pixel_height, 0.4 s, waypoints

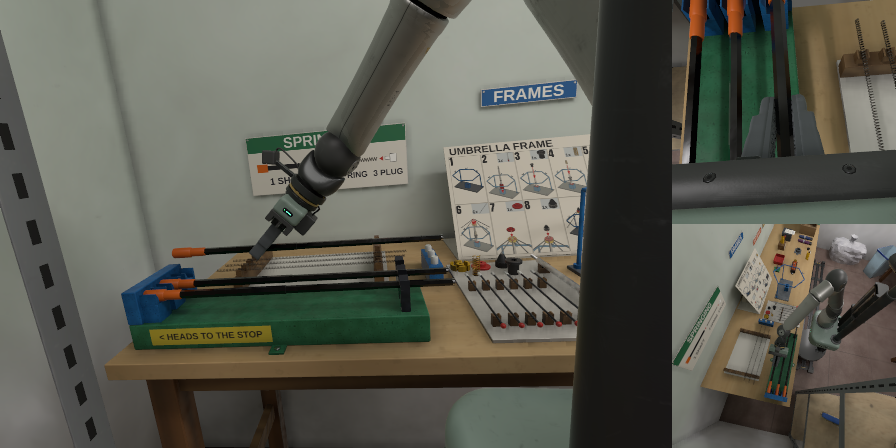R -155 172 609, -70 71 7, 10 -1 100, 12. Camera 289, -2 22 98, 100 9 0

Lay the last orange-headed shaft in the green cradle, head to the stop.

R259255105500500500488
